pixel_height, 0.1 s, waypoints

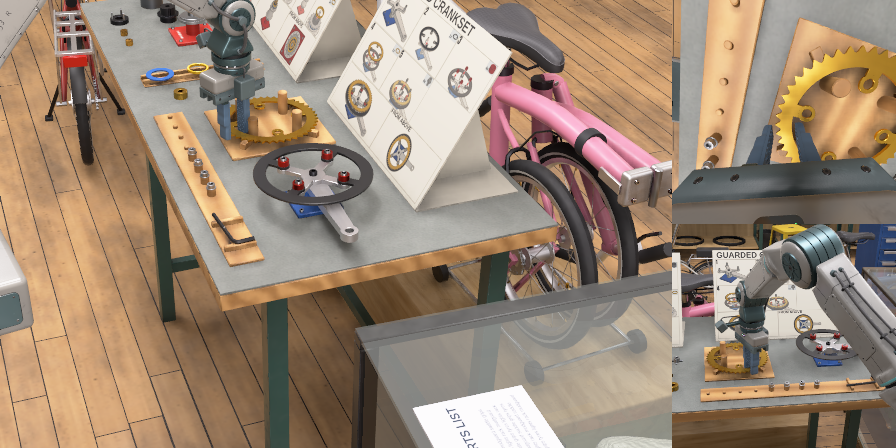R -172 956 1793, 0 100 0, 73 0 68, 29. Base. Camera 985, 1 54 84, 100 -1 0

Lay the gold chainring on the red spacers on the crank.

R233130025500500500500 B500500501
